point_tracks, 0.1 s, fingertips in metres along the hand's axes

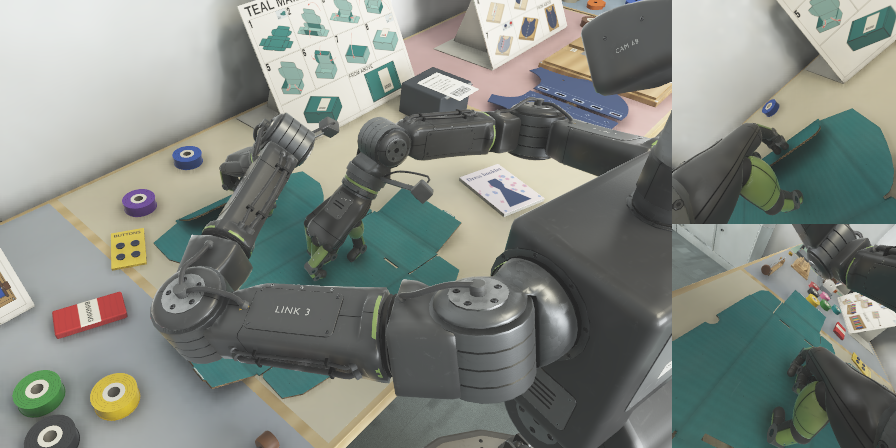R 1 75 947, -2 76 65, -75 41 -51, 30, tips 16 16 107, 16 78 108, 6 43 75, -10 40 67, -22 39 60. L -145 -47 1034, -8 71 70, 66 56 -50, 61, tips 15 -9 124, 24 -85 126, 6 -86 125, -10 -40 66, -21 -39 59. Base. Camera 669, 2 -76 -65
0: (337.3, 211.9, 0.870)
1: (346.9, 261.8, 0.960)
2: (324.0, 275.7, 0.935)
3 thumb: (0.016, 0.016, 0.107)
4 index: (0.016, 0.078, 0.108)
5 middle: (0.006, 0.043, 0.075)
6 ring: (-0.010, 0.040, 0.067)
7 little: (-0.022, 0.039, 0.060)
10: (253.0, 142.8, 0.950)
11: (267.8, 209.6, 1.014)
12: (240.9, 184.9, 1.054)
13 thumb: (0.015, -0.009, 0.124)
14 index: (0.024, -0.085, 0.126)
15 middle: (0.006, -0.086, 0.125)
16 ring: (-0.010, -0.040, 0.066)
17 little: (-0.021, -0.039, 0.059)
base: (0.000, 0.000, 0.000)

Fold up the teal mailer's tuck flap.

0: (336.6, 219.1, 0.885)
1: (346.8, 267.5, 0.975)
2: (324.1, 281.6, 0.949)
3 thumb: (0.012, 0.016, 0.108)
4 index: (0.015, 0.078, 0.109)
6 ring: (-0.010, 0.040, 0.066)
7 little: (-0.021, 0.040, 0.060)
10: (250.6, 140.9, 0.954)
11: (265.8, 207.5, 1.016)
12: (241.0, 185.9, 1.055)
14 index: (0.024, -0.078, 0.126)
15 middle: (0.006, -0.082, 0.125)
16 ring: (-0.010, -0.041, 0.066)
17 little: (-0.021, -0.039, 0.060)
